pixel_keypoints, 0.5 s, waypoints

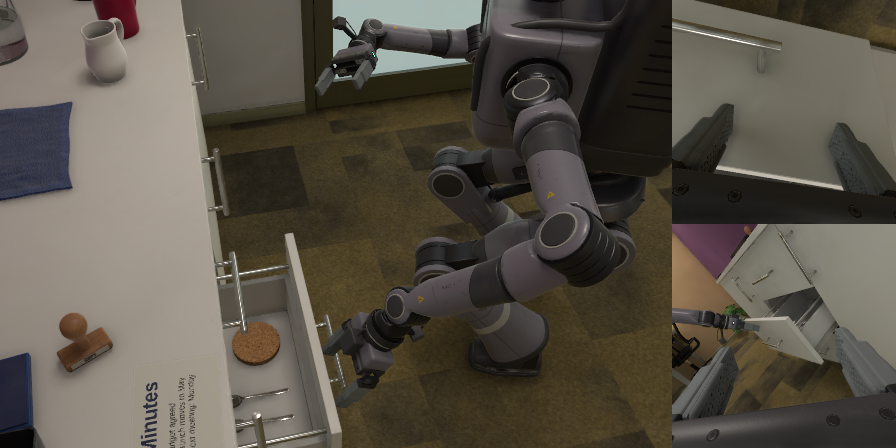R 6 -318 1500, -40 72 -57, -81 2 58, 94. L 1 264 1146, -55 64 53, 22 73 -65, 93. Camera 1181, 0 -69 -73

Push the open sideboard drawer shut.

R521247500 L475689485439790477429700483
